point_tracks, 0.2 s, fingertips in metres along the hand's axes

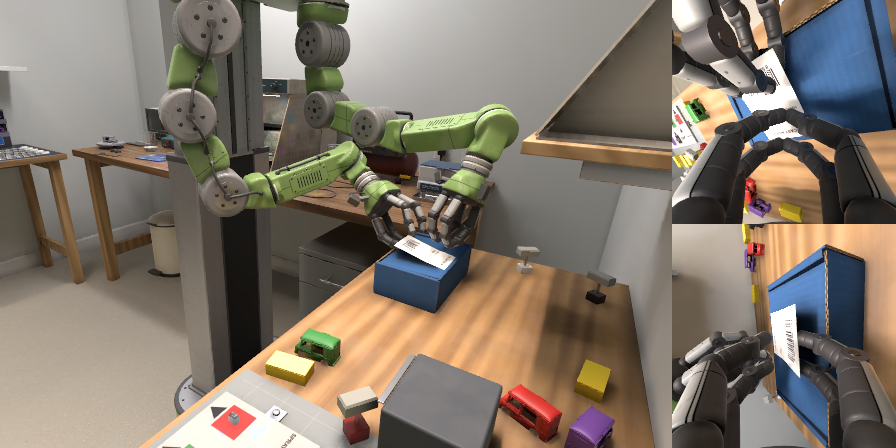R 162 25 857, 54 72 -44, -43 68 59, 24, tips 19 -20 146, 18 20 146, -18 20 147, -18 -20 146. L 225 33 826, -39 91 10, 76 26 60, 0, tips 18 7 143, 18 -4 143, -18 -6 143, -18 5 143. Base. Camera 1199, 3 -94 -34
0: (377.4, 196.4, 0.910)
1: (414.9, 227.7, 0.844)
2: (404.1, 241.0, 0.870)
3 thumb: (0.019, -0.020, 0.146)
4 index: (0.018, 0.020, 0.146)
5 middle: (-0.018, 0.020, 0.147)
6 ring: (-0.018, -0.020, 0.146)
10: (466.5, 186.0, 0.813)
11: (445.0, 239.8, 0.832)
12: (439.3, 237.6, 0.820)
13 thumb: (0.018, 0.007, 0.143)
14 index: (0.018, -0.004, 0.143)
15 middle: (-0.018, -0.006, 0.143)
16 ring: (-0.018, 0.005, 0.143)
base: (0.000, 0.000, 0.000)

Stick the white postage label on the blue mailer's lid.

0: (377.4, 196.4, 0.910)
1: (415.0, 227.6, 0.844)
2: (404.0, 241.0, 0.870)
4 index: (0.018, 0.021, 0.147)
5 middle: (-0.018, 0.019, 0.147)
6 ring: (-0.018, -0.019, 0.147)
13 thumb: (0.018, -0.009, 0.134)
14 index: (0.018, 0.020, 0.127)
15 middle: (-0.018, 0.018, 0.127)
16 ring: (-0.018, -0.019, 0.127)
